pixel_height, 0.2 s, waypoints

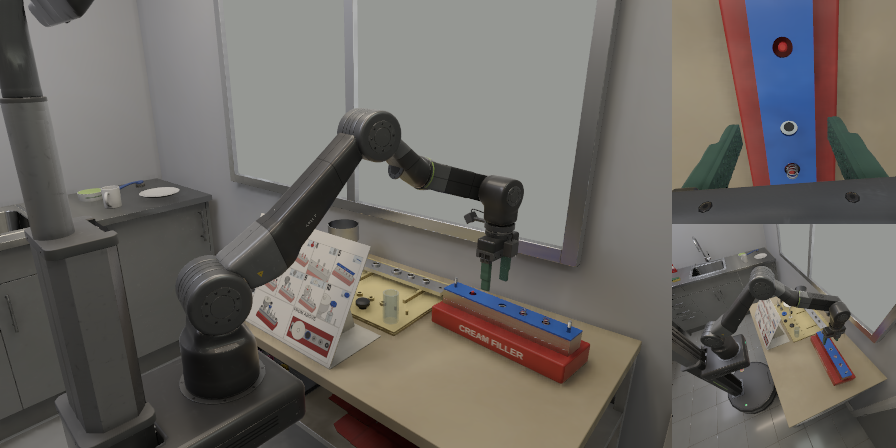R 382 507 1048, 1 100 0, 77 -1 64, 70. Base. Camera 665, -1 32 95, 100 2 0

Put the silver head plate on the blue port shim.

R474275152499499500500 B500500500
